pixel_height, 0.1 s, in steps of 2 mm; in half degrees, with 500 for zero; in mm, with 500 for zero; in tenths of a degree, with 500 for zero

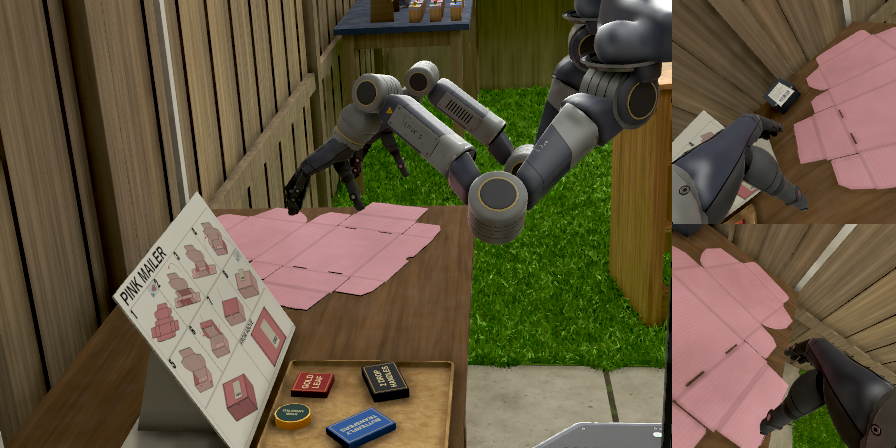R 49 712 2180, 5 100 -2, -95 5 31, 96, tips 15 -12 123, 21 106 124, 4 106 125, -13 107 122, -28 104 102. L -59 624 1738, 3 100 -1, 97 -3 -23, 96, tips 15 12 123, 21 -106 124, 4 -106 125, -13 -107 122, -28 -104 102. Base. Camera 1595, -2 36 93, 100 7 0

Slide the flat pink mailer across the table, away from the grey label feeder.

R375183425499513498500 L312220469500507499500 B500500500
